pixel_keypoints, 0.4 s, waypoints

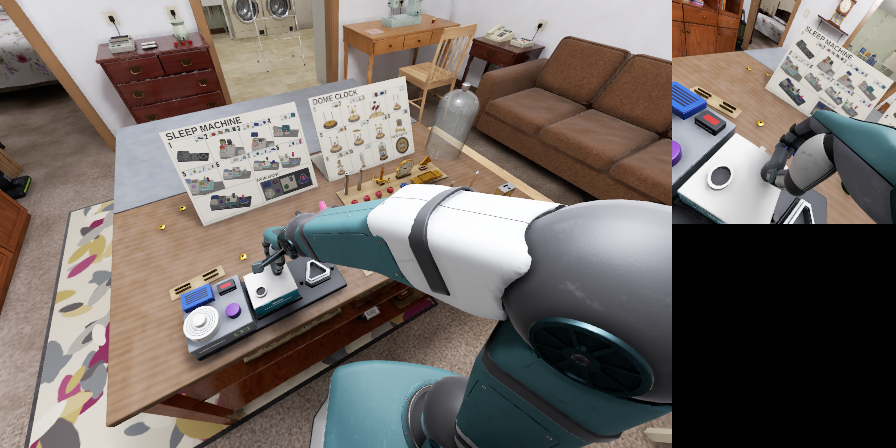R -152 94 635, -18 71 68, -47 -67 58, 27, tips 15 26 124, 23 68 125, 6 68 125. Base. Head 7 50. Camera 653, 0 -65 -76

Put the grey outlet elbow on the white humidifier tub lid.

R440506504443569501435543507t500496500i500504500m500504500 B500500500 E501500
